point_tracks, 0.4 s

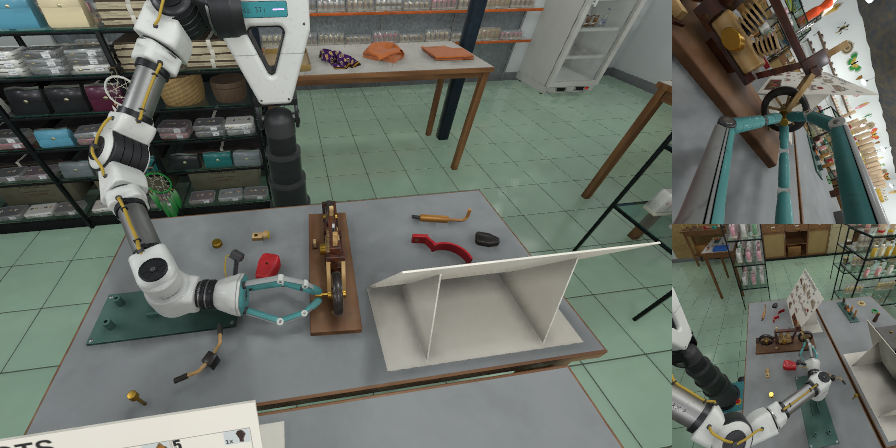R -43 150 632, 100 3 9, 9 24 -97, 8, tips 0 -10 199, 10 5 200, -9 5 200. Base. Camera 1411, 0 -72 -69
0: (256.9, 293.4, 0.620)
1: (314.7, 290.7, 0.645)
2: (315.0, 296.9, 0.618)
3: (0.000, -0.010, 0.199)
4: (0.010, 0.005, 0.200)
5: (-0.009, 0.005, 0.200)
base: (0.000, 0.000, 0.000)

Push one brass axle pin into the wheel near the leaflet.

0: (259.8, 293.1, 0.621)
1: (317.4, 291.3, 0.642)
2: (317.7, 295.7, 0.623)
3: (0.000, 0.003, 0.195)
4: (-0.003, -0.005, 0.194)
5: (0.005, -0.005, 0.194)
